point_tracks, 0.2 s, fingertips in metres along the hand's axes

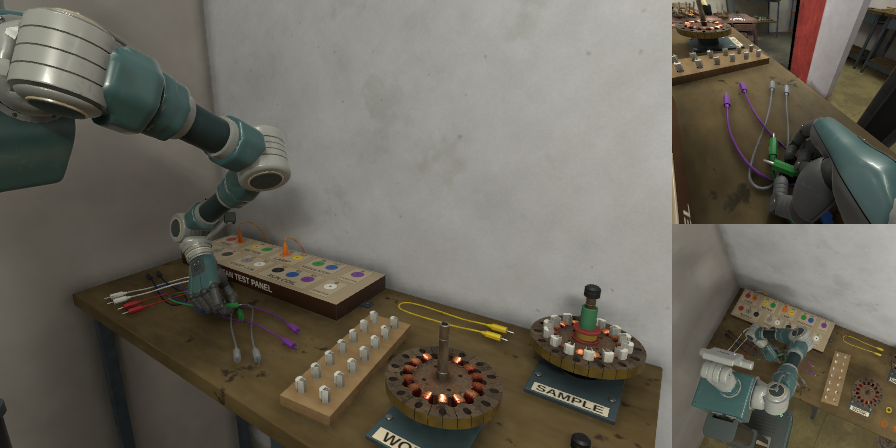R -227 191 928, 52 82 24, 1 27 -96, 12, tips 17 28 106, 17 66 108, 6 43 74, -10 41 66, -22 39 60. Base. Camera 439, -3 -96 -28
0: (200.0, 266.0, 0.899)
1: (234.0, 306.0, 0.943)
2: (230.7, 312.8, 0.913)
3 thumb: (0.017, 0.028, 0.106)
4 index: (0.017, 0.066, 0.108)
5 middle: (0.006, 0.043, 0.074)
6 ring: (-0.010, 0.041, 0.066)
7 little: (-0.022, 0.039, 0.060)
base: (0.000, 0.000, 0.000)

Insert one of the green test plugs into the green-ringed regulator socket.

0: (200.0, 266.0, 0.899)
1: (234.0, 305.9, 0.943)
2: (230.7, 312.7, 0.913)
3 thumb: (0.017, 0.027, 0.106)
6 ring: (-0.010, 0.040, 0.066)
